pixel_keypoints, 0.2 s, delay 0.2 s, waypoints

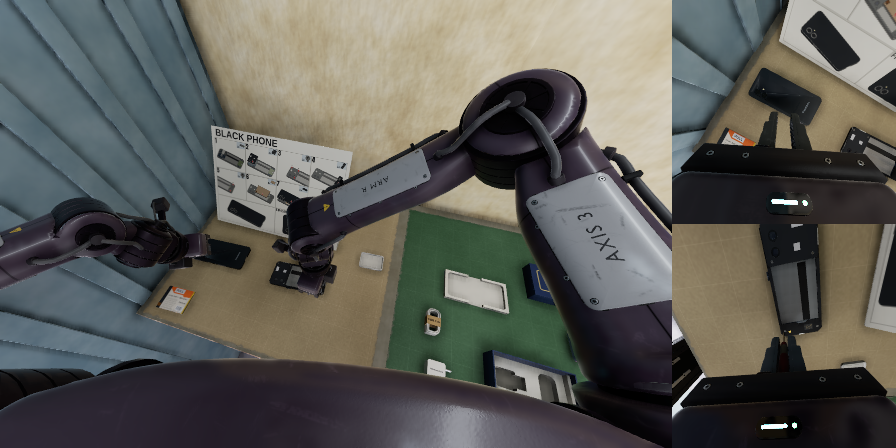R -45 160 625, 0 59 81, 31 -77 56, 10. L -348 67 616, -8 16 98, 99 -14 10, 17. Base. Head 5 54. Camera 1510, 0 -59 -81

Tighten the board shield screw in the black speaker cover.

R480557502484593507480584496 L338533500 B500500500 E501500
